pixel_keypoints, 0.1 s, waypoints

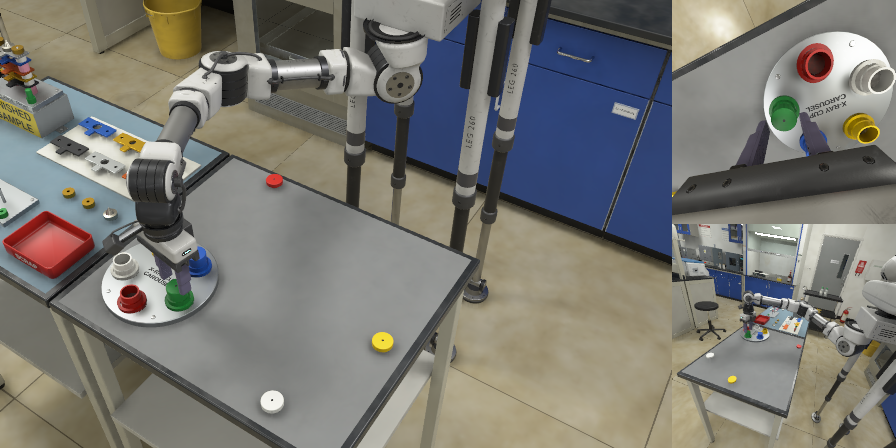R -282 97 1213, -1 73 68, -73 -47 49, 43. Base. Camera 972, 0 -73 -69

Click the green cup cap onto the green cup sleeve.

R328508501347591506332573497 B500499500
